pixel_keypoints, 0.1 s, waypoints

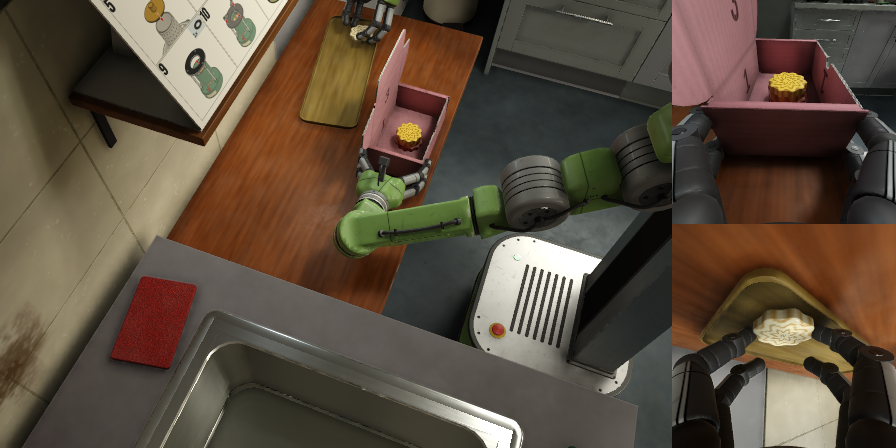R 55 -479 1450, -53 70 48, 54 71 -44, 53, tips 18 -34 146, 18 35 146, -18 29 146, -18 -29 146. L 124 -130 1235, 34 -59 73, 93 31 -19, 114, tips 19 66 147, 18 -64 147, -18 -65 148, -18 65 148. Base. Camera 1831, 0 -53 -85

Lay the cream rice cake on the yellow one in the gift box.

R549145497515197495527217500t500507499i500489499m500495499r500505499 L540454500585419500531395499t500476504i499545501m499541501r499461501 B500500500
